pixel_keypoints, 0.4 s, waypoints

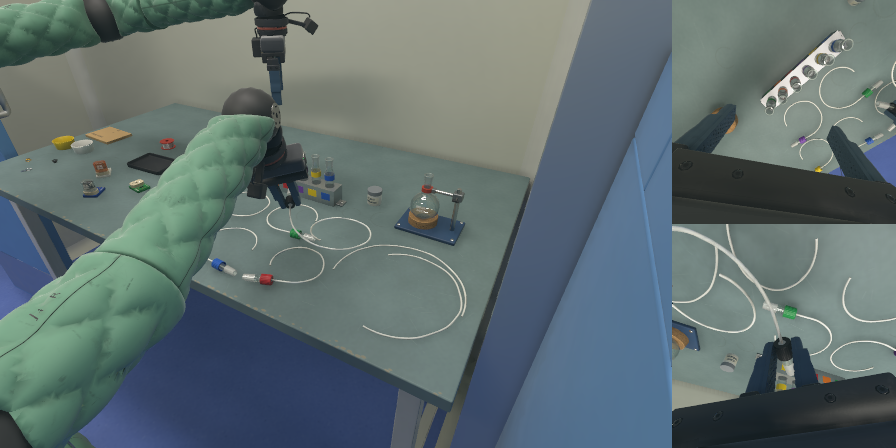R -92 -47 765, 18 56 81, -98 21 8, 19. L -134 -304 890, 1 83 56, 9 56 -82, 110. Camera 495, -1 -83 -56

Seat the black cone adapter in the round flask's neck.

R433400500458461501448465499 L436216499440314500442291500
